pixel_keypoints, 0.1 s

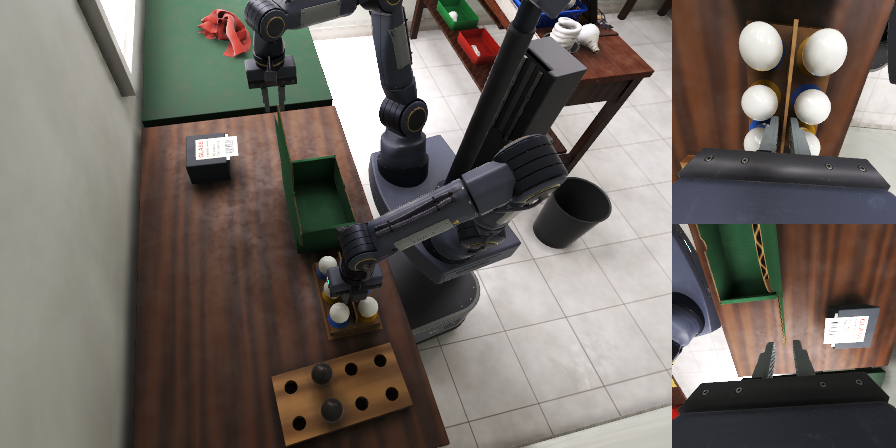R -152 -294 1036, -4 55 83, -98 16 -15, 25. L 33 167 956, -6 56 83, 97 -17 18, 15. Camera 944, 5 -56 -83

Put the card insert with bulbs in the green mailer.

R434259500 L518571500518606499509608501
